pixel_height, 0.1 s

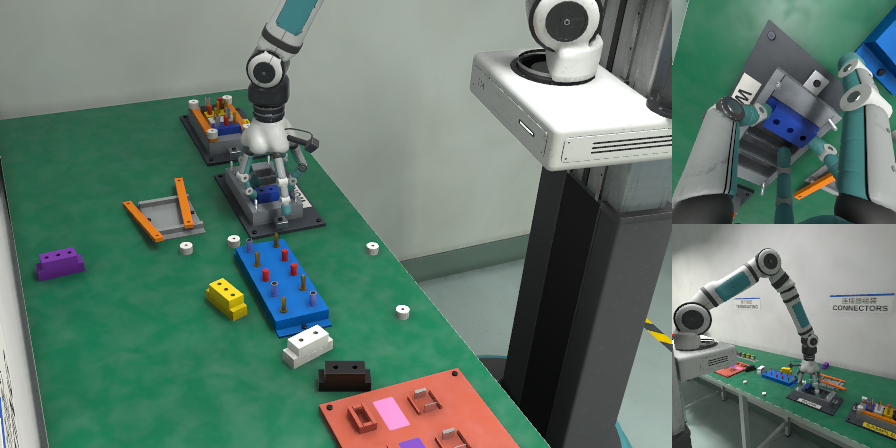R -102 825 1446, 0 100 0, -100 0 -8, 54, tips 0 -36 147, 92 -30 144, 22 32 147, -18 25 145, -93 -30 144. Base. Camera 884, 2 53 85, 100 -3 0

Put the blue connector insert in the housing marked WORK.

R269185057500500500485t500504499i504499497m496492497r500501500l497499498 B500500500
